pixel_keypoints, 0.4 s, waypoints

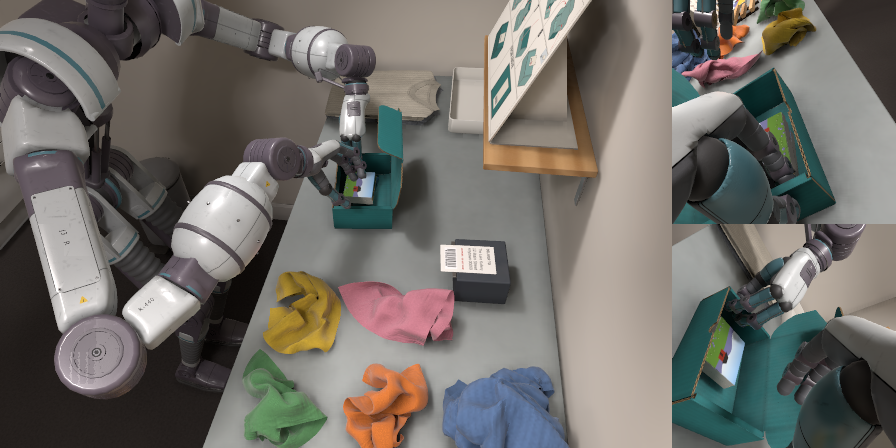R 31 -85 1161, 61 57 55, 30 -80 52, 61, tips 21 15 153, 30 96 155, 5 97 154. L 44 -182 1392, 7 70 71, -1 -71 70, 4, tips 21 -45 152, 30 -68 154, 6 -70 154. Base. Camera 1728, -7 -70 -71

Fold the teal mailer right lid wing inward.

R485409484522471491519425498t500501500i500503500m500502500 L513347504515399502515404506t503474490i499517493m501509496 B500500500
